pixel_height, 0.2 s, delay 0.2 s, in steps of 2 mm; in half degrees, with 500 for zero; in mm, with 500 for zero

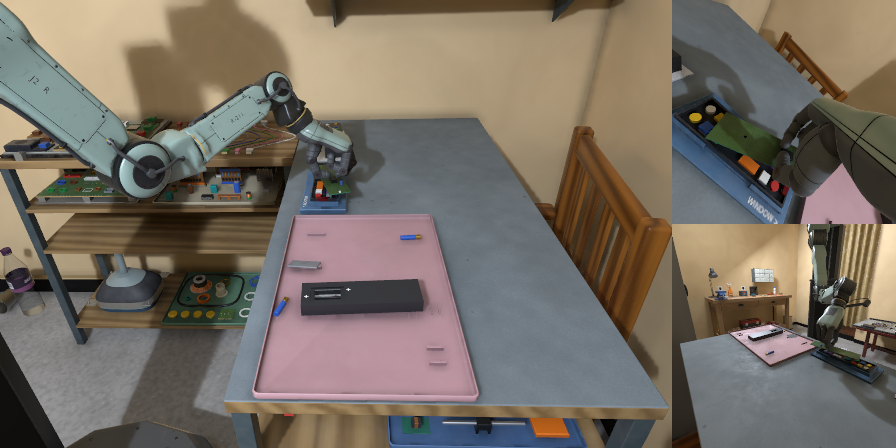R -21 502 1028, 2 100 0, 99 -2 11, 1, tips 22 41 129, 26 68 132, 8 54 77, -14 51 68. Camera 1359, -2 52 85, 100 3 0

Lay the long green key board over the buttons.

R325175423500524500499t502514492i502486492m500500500r500500500
